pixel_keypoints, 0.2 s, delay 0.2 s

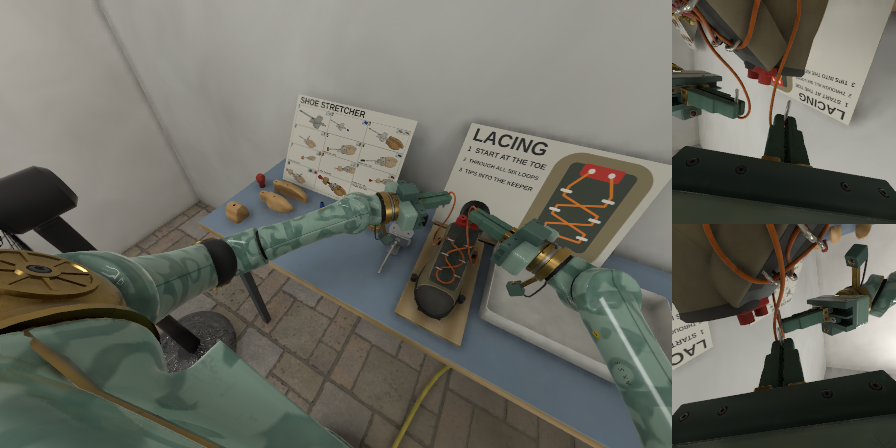R 289 -16 510, -56 -59 58, -83 41 -38, 3. L 239 -57 556, 97 -16 17, -23 -71 66, 3. Base. Camera 574, 0 -69 -72

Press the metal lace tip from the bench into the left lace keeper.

R700544505643483502638489507 L556472500604456496607464504 B500500500
